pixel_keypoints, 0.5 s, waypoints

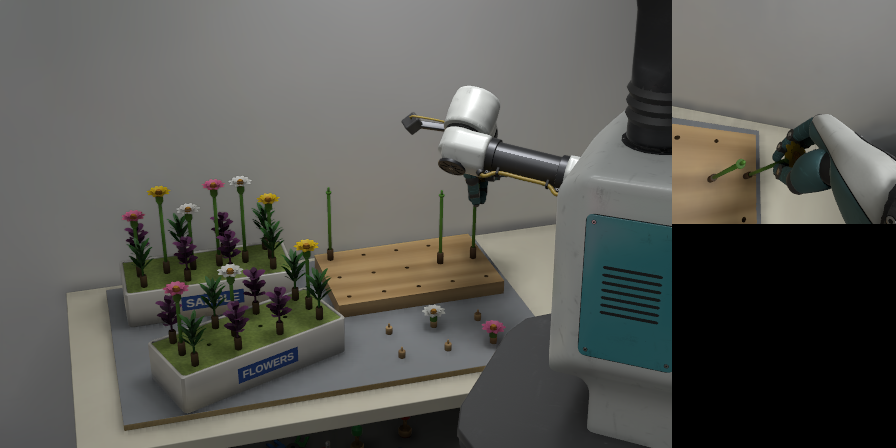R 239 -45 1906, 8 89 46, 26 -46 85, 0, tips 15 41 124, 24 56 125, 6 50 124, -9 40 60, -21 40 55. Base. Camera 989, -2 -89 -46

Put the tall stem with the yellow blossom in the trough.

R636327489636430489638422489t501509497i499496499m500498499r499500497l500500498 B500500500
